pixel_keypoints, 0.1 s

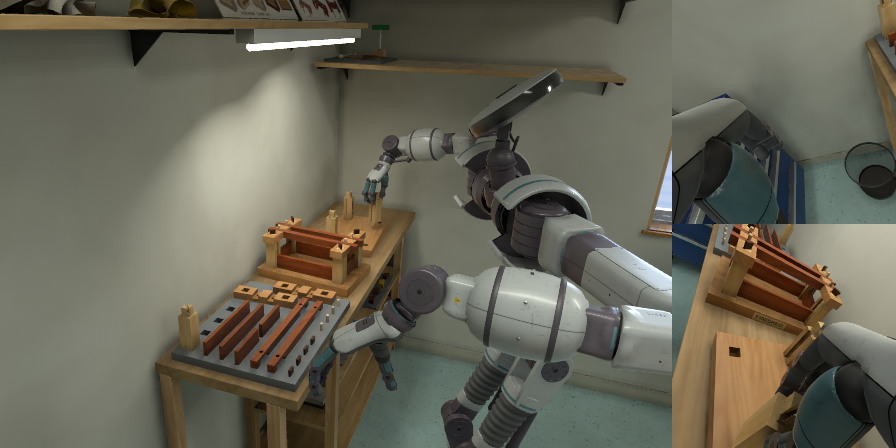R 181 -112 2292, -4 93 37, -73 22 -65, 35, tips 21 29 153, 29 85 155, 6 85 154. L 37 310 995, -2 93 37, 100 1 3, 119, tips 22 14 152, 30 -130 154, 6 -130 154. Base. Camera 920, 2 -93 -37

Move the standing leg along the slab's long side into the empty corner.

R542420513543457511538460514t501514497i500490497m500495498 L520657500 B500500500
